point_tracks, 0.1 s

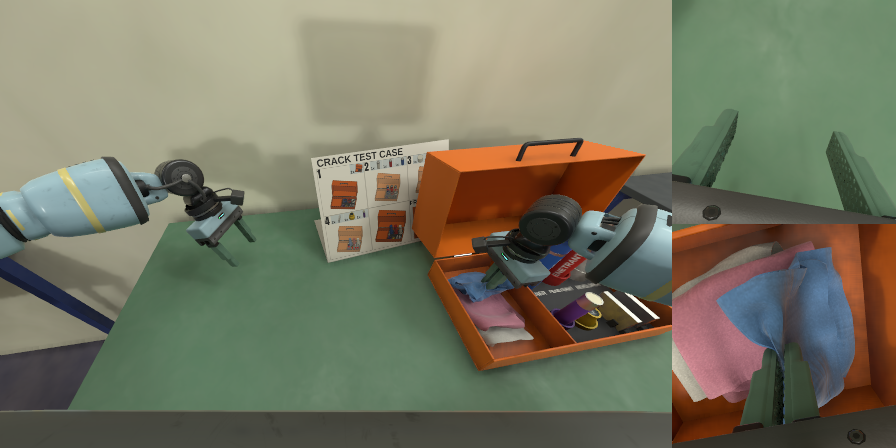R 368 140 537, -1 71 71, -16 -70 70, 4. L -234 63 559, 35 74 57, -26 67 -70, 70. Base. Head 0 44. Camera 549, 0 -72 -70
0: (518.3, 250.3, 0.452)
1: (491.8, 285.8, 0.528)
2: (485.5, 277.0, 0.545)
10: (208.8, 211.4, 0.490)
11: (230.8, 262.5, 0.528)
12: (250.6, 235.7, 0.590)
base: (0.000, 0.000, 0.000)
head: (0.001, 0.769)

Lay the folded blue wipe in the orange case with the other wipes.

0: (520.3, 257.7, 0.449)
1: (493.6, 292.6, 0.525)
2: (486.9, 283.1, 0.543)
10: (208.7, 211.3, 0.490)
11: (230.7, 262.5, 0.528)
12: (250.6, 235.7, 0.590)
head: (0.001, 0.770)
